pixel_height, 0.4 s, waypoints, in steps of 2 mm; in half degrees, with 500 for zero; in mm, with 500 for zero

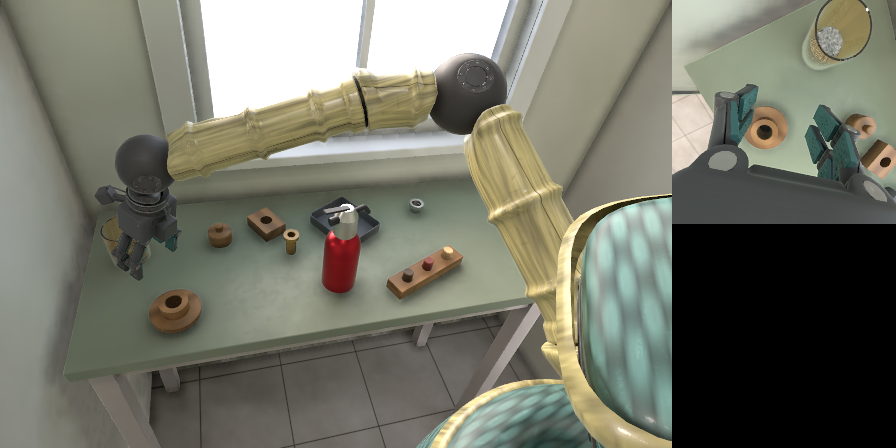R -301 609 560, -23 97 12, 46 0 89, 73. Camera 1560, 5 67 74, 100 -8 0

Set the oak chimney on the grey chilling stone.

R169283462504491508500
